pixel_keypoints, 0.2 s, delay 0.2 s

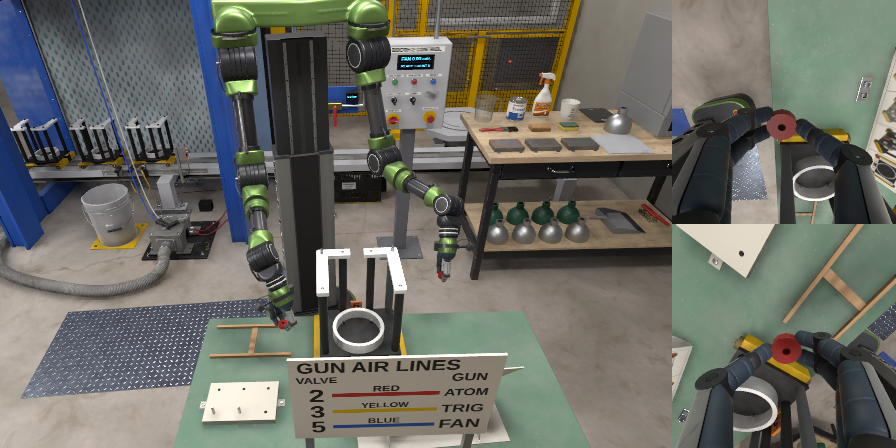R -163 309 1430, 1 82 57, -68 -41 60, 23, tips 0 -20 144, 12 20 146, -12 21 146. L 359 168 1534, 2 83 56, -8 56 -82, 23, tips 0 20 145, 12 -20 146, -12 -20 146. Base. Camera 1221, -2 -83 -56

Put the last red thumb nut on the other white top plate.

R444604500449650503444643497t500513495i500487496m500487496 L610530500606576504605569496t500487496i500512496m500512496 B401472499
